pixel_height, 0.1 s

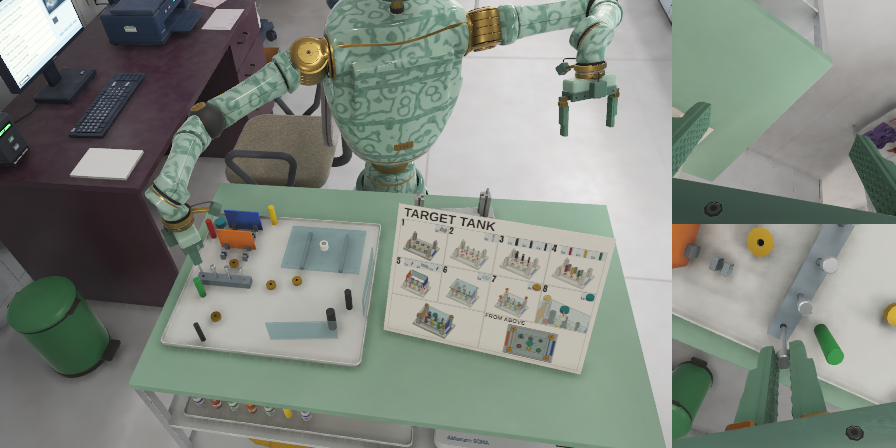R -419 959 813, 1 100 -2, 52 -2 -85, 11. L 549 825 1052, 8 92 -38, 98 0 21, 110. Base. Camera 1056, -6 73 68, 100 8 0

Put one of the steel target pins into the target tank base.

R190244141500498500489 L586125231
